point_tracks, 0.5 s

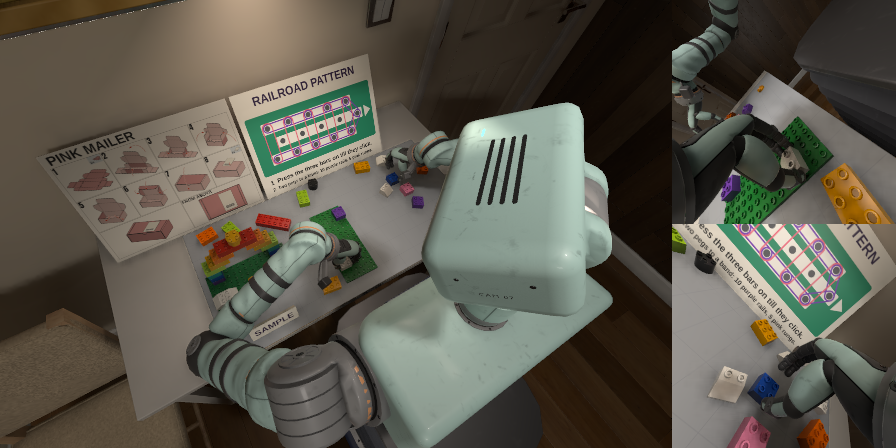R 180 -160 964, -4 51 86, -50 -75 43, 42, tips 13 12 104, 17 66 105, 3 66 105. L 28 100 819, -3 51 86, -88 40 -26, 26, tips 13 -17 105, 18 -55 105, 3 -56 105. Base. Camera 798, 4 -51 -86
0: (402.5, 142.1, 0.861)
1: (399.7, 177.8, 0.950)
2: (388.1, 164.0, 0.977)
3: (0.013, 0.012, 0.104)
4: (0.017, 0.066, 0.105)
5: (0.003, 0.066, 0.105)
10: (348.5, 240.1, 0.716)
11: (337.8, 265.3, 0.813)
12: (353.3, 257.5, 0.825)
13: (0.013, -0.017, 0.105)
14: (0.018, -0.055, 0.105)
15: (0.003, -0.056, 0.105)
base: (0.000, 0.000, 0.000)

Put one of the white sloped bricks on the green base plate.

0: (402.8, 143.3, 0.868)
1: (400.1, 178.7, 0.958)
2: (388.6, 164.9, 0.984)
10: (348.1, 241.8, 0.722)
11: (340.0, 265.2, 0.822)
12: (350.6, 259.9, 0.830)
13: (0.014, -0.034, 0.101)
14: (0.018, -0.045, 0.102)
15: (0.004, -0.050, 0.103)
